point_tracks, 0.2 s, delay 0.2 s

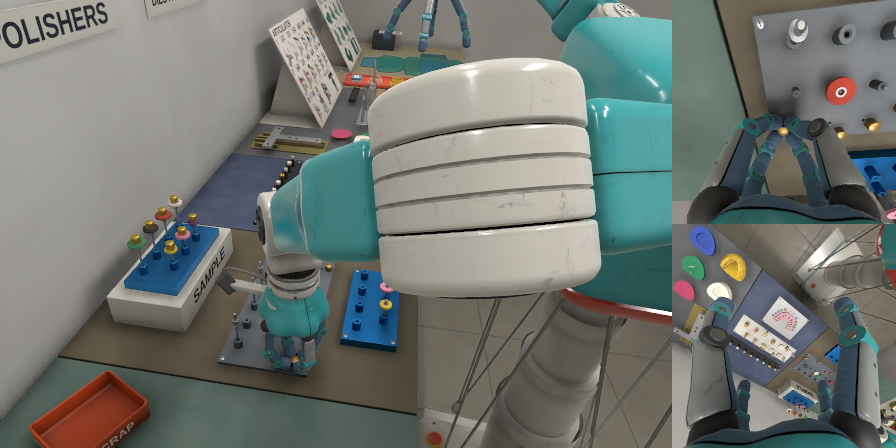R 168 -345 831, -4 84 55, -26 52 -81, 126, tips 0 -73 123, 72 0 123, 0 72 123, -72 0 123. L -56 175 590, -5 83 55, -51 -49 70, 9, tips 0 10 124, 11 0 124, 0 -13 124, -12 0 124. Camera 1341, 4 -84 -55
0: (436.2, -38.1, 0.765)
1: (429.2, 30.0, 0.890)
2: (421.7, 44.4, 0.771)
3: (0.000, -0.073, 0.123)
4: (0.072, 0.000, 0.123)
5: (0.000, 0.072, 0.123)
6: (-0.072, 0.000, 0.123)
10: (292.8, 287.0, 0.524)
11: (288.0, 348.2, 0.601)
12: (297.9, 363.8, 0.580)
13: (0.000, 0.010, 0.124)
14: (0.011, 0.000, 0.124)
15: (0.000, -0.013, 0.124)
16: (-0.012, 0.000, 0.124)

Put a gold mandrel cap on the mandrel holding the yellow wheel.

0: (436.3, -38.1, 0.765)
1: (429.4, 30.0, 0.890)
2: (421.7, 44.3, 0.771)
10: (293.0, 284.4, 0.521)
11: (289.7, 348.7, 0.594)
12: (296.5, 359.4, 0.580)
13: (0.000, 0.005, 0.122)
14: (0.004, 0.000, 0.121)
15: (0.000, -0.005, 0.120)
16: (-0.005, 0.000, 0.120)
